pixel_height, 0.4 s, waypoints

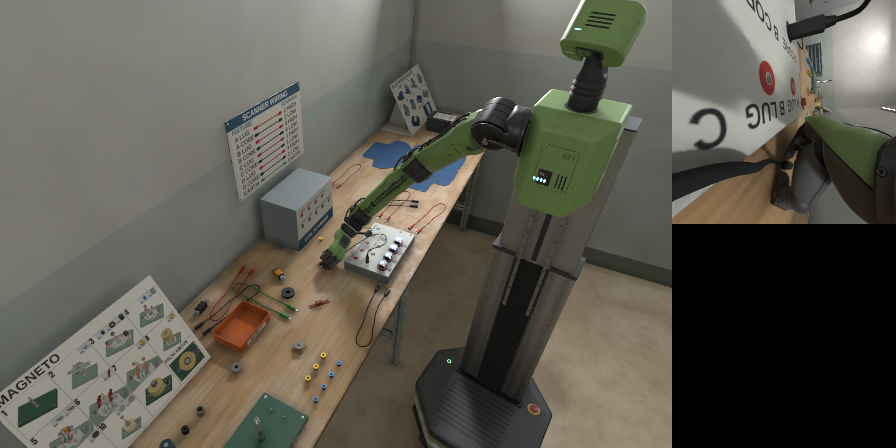R -61 1057 1155, -71 70 7, -11 0 -99, 12, tips 17 28 106, 17 67 108, 7 43 72, -10 40 66. Base. Camera 1059, -1 61 79, 100 1 0

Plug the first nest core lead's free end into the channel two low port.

R322259015500497497503t500498501i500499499m500501502r500500500 B500500500
